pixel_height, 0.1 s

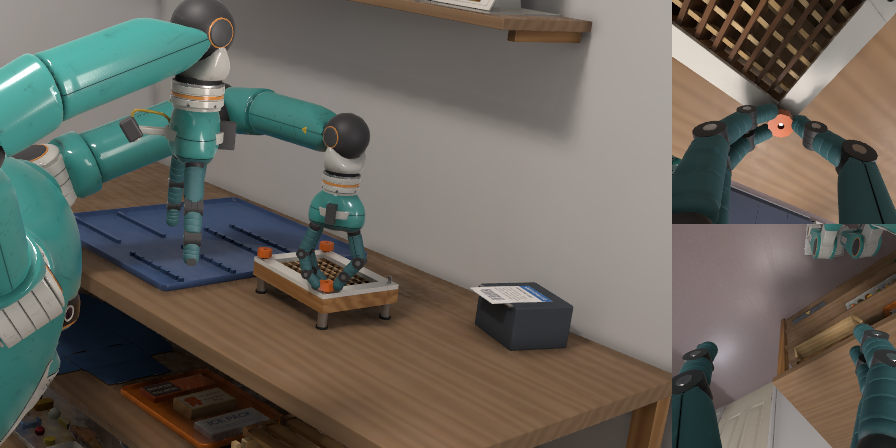R -133 368 1245, 0 100 0, -20 0 98, 126, tips 0 -75 146, 12 74 147, -12 74 147. L 51 555 1698, -1 100 0, 95 1 -30, 14, tips 0 15 145, 12 -14 146, -12 -18 147. Base. Camera 637, 3 26 96, 99 -11 0

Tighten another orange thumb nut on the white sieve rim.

R185231270 L327279083500551500486t500468481i500522489m500528487 B500500500
